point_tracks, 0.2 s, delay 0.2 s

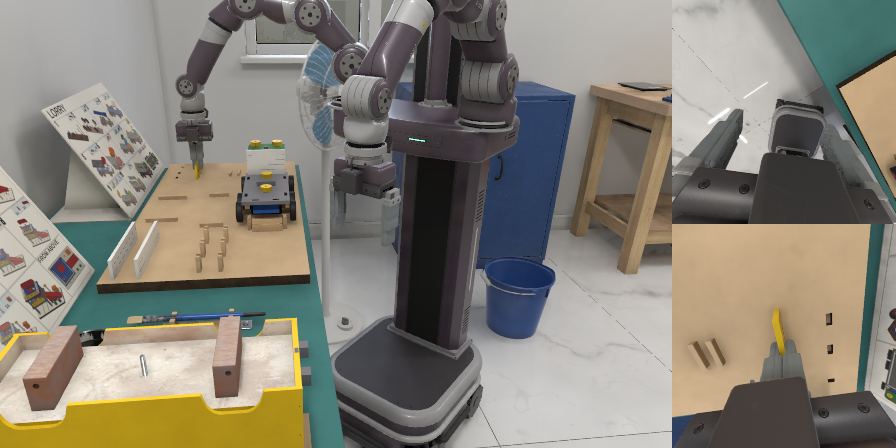R -397 -172 1478, -1 92 40, -99 4 -11, 5. L 46 9 885, -1 92 40, -78 -25 57, 94. Base. Camera 483, 1 -92 -40
0: (192.9, 121.9, 1.430)
1: (201.4, 163.2, 1.479)
2: (192.6, 163.4, 1.477)
10: (363.7, 161.2, 0.837)
11: (335.7, 220.1, 0.917)
12: (389.5, 237.2, 0.852)
base: (0.000, 0.000, 0.000)

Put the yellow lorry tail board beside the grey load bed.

0: (201.4, 106.2, 1.409)
1: (208.8, 148.9, 1.456)
2: (202.0, 148.6, 1.458)
